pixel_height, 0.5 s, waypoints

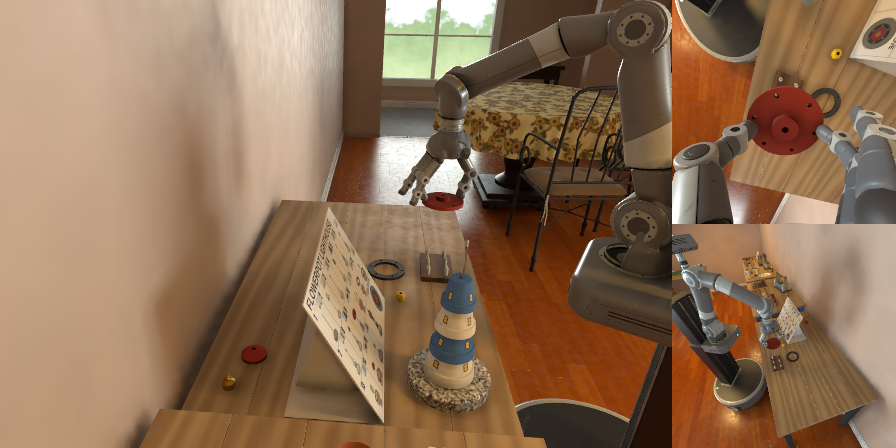R 298 508 1260, 0 100 1, -98 0 -18, 81, tips 0 -49 176, 30 94 177, 0 56 178, -30 106 171. Base. Camera 759, 0 43 90, 100 -1 0

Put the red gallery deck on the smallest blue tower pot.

R449188331499434499485t500515498i500500500m500477497r500500500 B500500500
